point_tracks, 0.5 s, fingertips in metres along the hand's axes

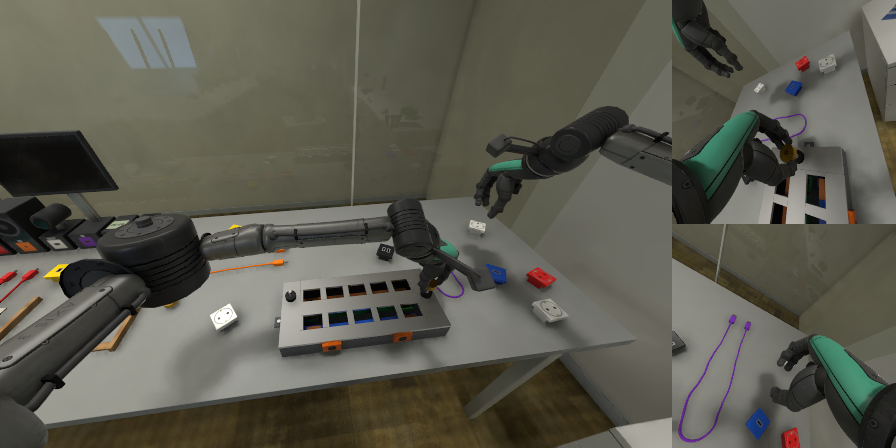R 353 -41 521, 1 78 62, 10 -62 78, 33, tips 15 23 125, 24 71 125, 7 71 125, -10 40 66, -21 39 60. L 200 122 473, 3 77 63, -80 40 -44, 24, tips 15 -26 125, 24 -65 126, 6 -66 125, -9 -41 64, -21 -40 57. Base. Head 5 29. Camera 1280, -1 -79 -61
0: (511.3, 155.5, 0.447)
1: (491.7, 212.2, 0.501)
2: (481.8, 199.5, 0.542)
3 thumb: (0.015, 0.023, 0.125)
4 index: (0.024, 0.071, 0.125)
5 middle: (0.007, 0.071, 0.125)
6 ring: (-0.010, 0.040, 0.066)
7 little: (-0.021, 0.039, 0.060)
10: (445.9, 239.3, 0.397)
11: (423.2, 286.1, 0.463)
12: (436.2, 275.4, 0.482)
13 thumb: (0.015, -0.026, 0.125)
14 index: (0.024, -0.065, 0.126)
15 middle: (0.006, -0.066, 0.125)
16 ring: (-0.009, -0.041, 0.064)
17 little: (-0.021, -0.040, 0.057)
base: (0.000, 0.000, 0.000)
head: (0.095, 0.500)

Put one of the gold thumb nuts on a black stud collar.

0: (511.4, 155.5, 0.447)
1: (491.7, 212.2, 0.500)
2: (481.9, 199.5, 0.542)
10: (446.5, 245.0, 0.401)
11: (424.1, 287.0, 0.474)
12: (432.6, 279.9, 0.487)
13 thumb: (0.016, -0.029, 0.124)
14 index: (0.023, -0.062, 0.125)
15 middle: (0.006, -0.065, 0.125)
16 ring: (-0.010, -0.041, 0.064)
